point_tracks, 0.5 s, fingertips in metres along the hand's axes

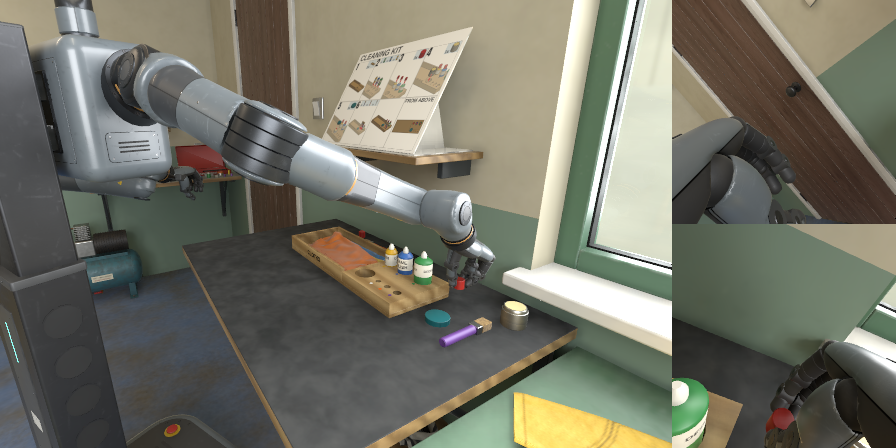R 273 123 795, -9 86 50, 92 -12 37, 14, tips 16 30 123, 25 61 125, 6 61 124, -13 42 57. L -490 -110 1255, 13 68 72, -20 73 -66, 25, tips 17 -26 123, 25 -67 124, 6 -67 124, -14 -67 121. Camera 417, -1 -96 -29
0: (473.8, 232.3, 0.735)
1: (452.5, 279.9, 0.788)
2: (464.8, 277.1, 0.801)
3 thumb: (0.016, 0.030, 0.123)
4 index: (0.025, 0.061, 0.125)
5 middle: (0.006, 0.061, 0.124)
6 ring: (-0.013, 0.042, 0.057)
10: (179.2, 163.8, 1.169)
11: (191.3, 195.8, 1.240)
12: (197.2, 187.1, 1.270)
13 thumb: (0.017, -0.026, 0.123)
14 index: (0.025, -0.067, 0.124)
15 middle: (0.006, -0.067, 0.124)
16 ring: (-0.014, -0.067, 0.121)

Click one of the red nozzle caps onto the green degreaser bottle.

0: (462.1, 206.4, 0.735)
1: (444.0, 255.2, 0.791)
2: (451.3, 253.9, 0.798)
3 thumb: (0.022, 0.060, 0.112)
4 index: (0.024, 0.043, 0.118)
5 middle: (0.006, 0.048, 0.118)
6 ring: (-0.013, 0.042, 0.056)
10: (179.3, 163.8, 1.169)
11: (191.4, 195.8, 1.240)
12: (197.3, 187.1, 1.270)
13 thumb: (0.017, -0.026, 0.124)
14 index: (0.026, -0.068, 0.125)
15 middle: (0.006, -0.068, 0.124)
16 ring: (-0.014, -0.068, 0.121)
